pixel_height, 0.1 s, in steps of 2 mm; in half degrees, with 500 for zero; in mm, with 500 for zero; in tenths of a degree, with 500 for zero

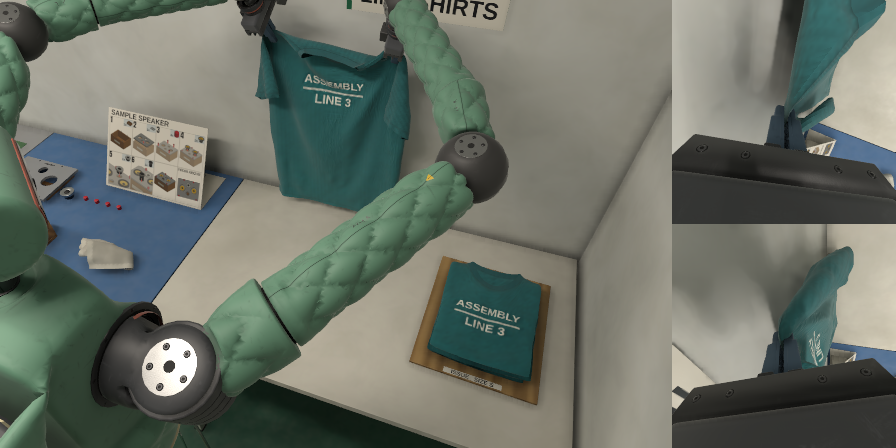R 157 630 1232, 3 86 51, -30 50 -82, 3. L -177 628 1353, 30 86 41, -30 50 -82, 3. Base. Camera 2059, 0 72 70, 100 0 0

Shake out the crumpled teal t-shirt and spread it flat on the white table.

R395056714500500500497 L273035715500500500498 B500500500
